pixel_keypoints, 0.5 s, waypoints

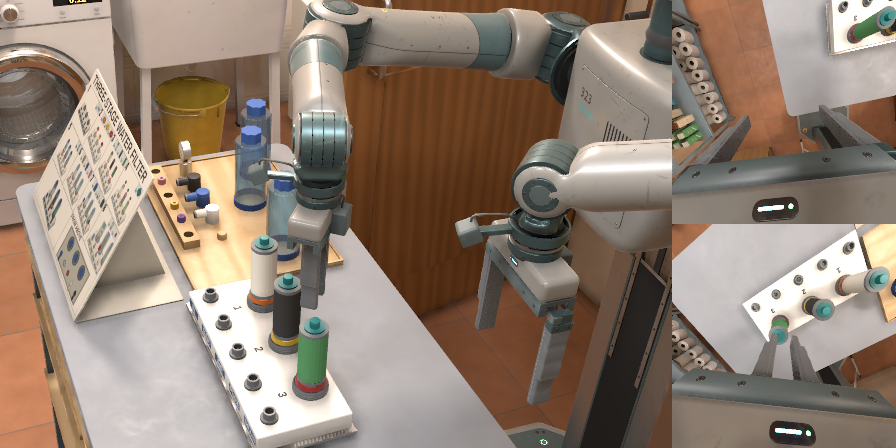R -34 101 1422, -6 82 56, 28 -53 80, 24. L 217 163 1206, -6 82 57, -34 -55 76, 128. Base. Camera 1110, 6 -82 -57

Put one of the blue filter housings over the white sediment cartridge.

R468405574463525562468483578 L688579501645637501701754501 B500500500
